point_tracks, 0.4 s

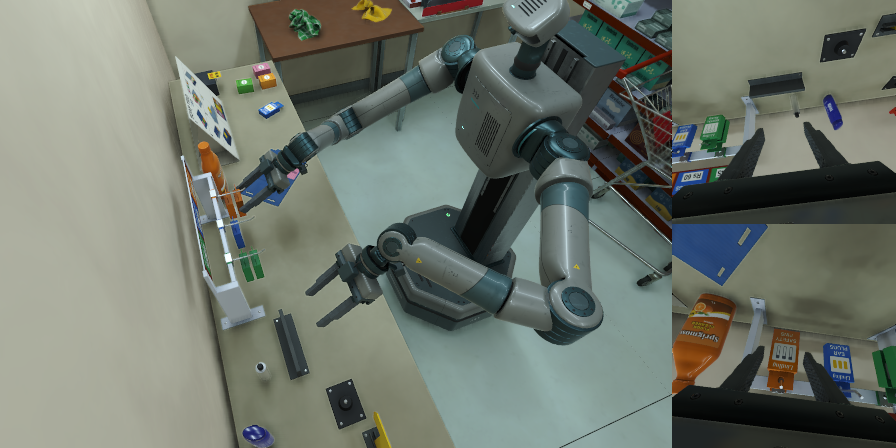R -293 -77 1219, -77 56 31, 34 76 -55, 72. L -44 195 924, -66 61 44, 35 76 -55, 72. Base. Camera 1093, 0 -58 -81
0: (268.5, 174.9, 1.181)
1: (238.0, 187.5, 1.244)
2: (244.2, 209.2, 1.193)
10: (350.9, 277.8, 0.872)
11: (322.9, 323.4, 0.899)
12: (310.4, 289.0, 0.949)
base: (0.000, 0.000, 0.000)

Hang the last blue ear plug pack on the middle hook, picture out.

0: (275.9, 172.3, 1.187)
1: (245.1, 185.0, 1.250)
2: (251.6, 206.4, 1.199)
10: (350.9, 277.9, 0.872)
11: (322.9, 323.5, 0.899)
12: (310.4, 289.1, 0.949)
